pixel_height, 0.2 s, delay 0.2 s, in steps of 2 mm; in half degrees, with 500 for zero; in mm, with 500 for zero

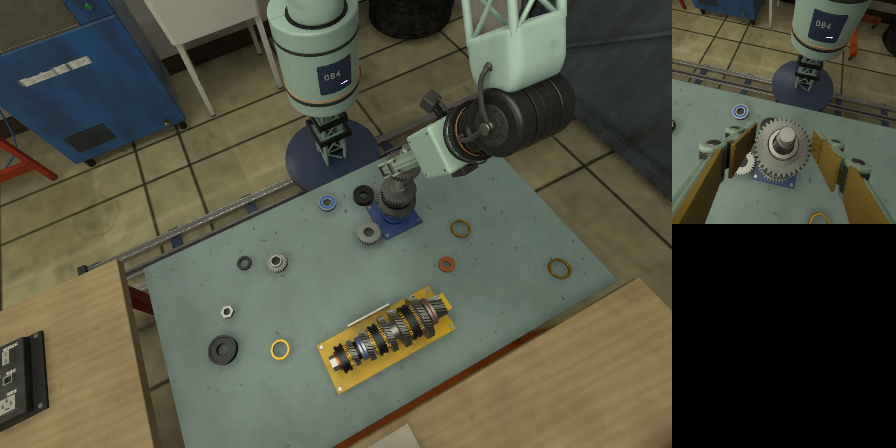R 107 603 449, -28 84 45, 85 0 53, 82. Camera 1618, -7 90 44, 100 7 0

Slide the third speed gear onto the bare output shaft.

R401167490499500500490
